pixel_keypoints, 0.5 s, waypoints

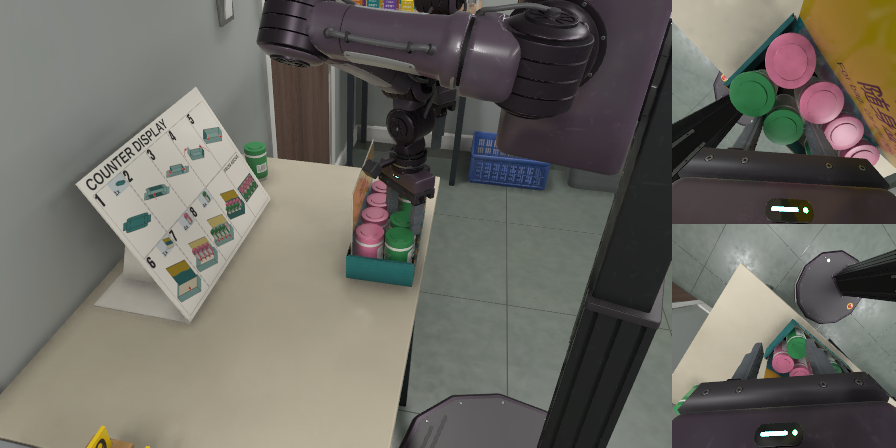R 187 -183 1197, 1 83 56, 53 47 -70, 60. L 131 -7 1117, 0 82 57, -54 -48 70, 60. Base. Camera 712, 0 -82 -57

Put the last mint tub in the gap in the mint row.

R592286499576359500600379500 L579372459560444462586473461 B500500500
